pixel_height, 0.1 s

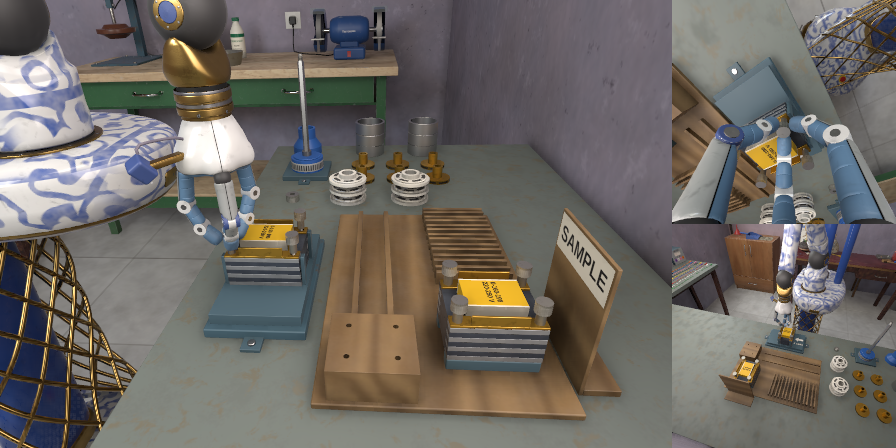R -144 261 478, 0 100 1, -40 0 92, 14, tips 0 -15 147, 14 8 147, -13 8 147. Base. Camera 355, -2 47 88, 100 3 0

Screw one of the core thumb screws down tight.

R227232094499556501486t500502498i496498497m505497497 B500500500
